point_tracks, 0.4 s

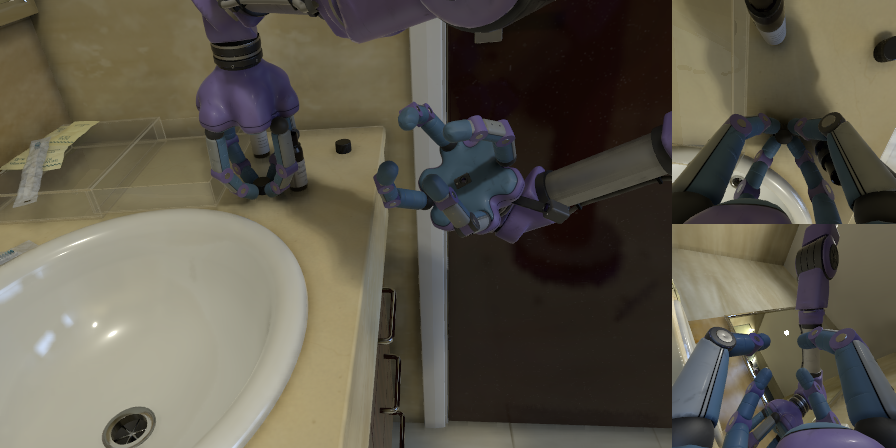R 94 -76 581, -59 -20 -78, -25 -88 41, 60, tips 0 -40 179, 40 0 179, 0 40 179, -40 0 178. L -106 -60 770, 7 77 63, 67 -51 55, 21, tips 0 21 178, 21 0 178, 1 -19 178, -19 1 177. Camera 1161, -11 -84 -53
0: (466.4, 181.3, 0.675)
1: (433.9, 184.1, 0.565)
2: (410.5, 122.9, 0.598)
3: (0.000, -0.040, 0.179)
4: (0.040, 0.000, 0.179)
5: (0.000, 0.040, 0.179)
6: (-0.040, 0.000, 0.178)
10: (246.6, 104.6, 0.695)
11: (271.2, 174.4, 0.782)
12: (250.1, 187.6, 0.759)
13: (0.000, 0.021, 0.178)
14: (0.021, 0.000, 0.178)
15: (0.001, -0.019, 0.178)
16: (-0.019, 0.001, 0.177)

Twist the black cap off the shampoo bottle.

0: (466.3, 181.3, 0.675)
1: (433.9, 184.4, 0.565)
2: (410.3, 122.8, 0.598)
3: (0.000, -0.040, 0.178)
4: (0.039, 0.000, 0.178)
6: (-0.041, 0.000, 0.178)
10: (246.9, 105.5, 0.695)
11: (281.9, 168.6, 0.794)
12: (239.0, 195.5, 0.748)
13: (0.000, 0.045, 0.178)
14: (0.048, 0.000, 0.177)
15: (0.000, -0.048, 0.177)
16: (-0.048, 0.000, 0.178)
